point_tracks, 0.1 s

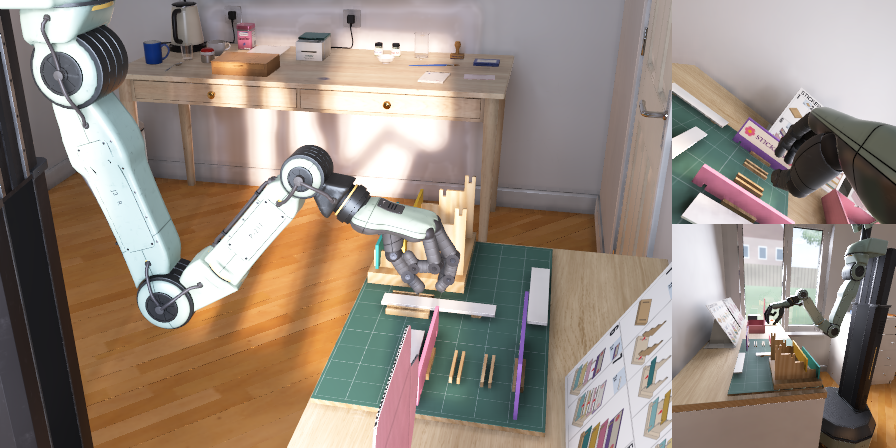R 148 90 1296, 33 90 29, 91 -22 -36, 19, tips 19 37 149, 30 75 150, 8 75 150, -13 48 80. Base. Camera 793, -2 -91 -42
0: (404.9, 211.6, 1.261)
1: (416.5, 281.8, 1.303)
2: (440.0, 277.0, 1.289)
3: (0.019, 0.037, 0.149)
4: (0.030, 0.075, 0.150)
5: (0.008, 0.075, 0.150)
6: (-0.013, 0.048, 0.080)
base: (0.000, 0.000, 0.000)

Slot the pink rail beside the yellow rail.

0: (404.0, 234.6, 1.270)
1: (415.9, 303.7, 1.312)
2: (439.4, 298.9, 1.297)
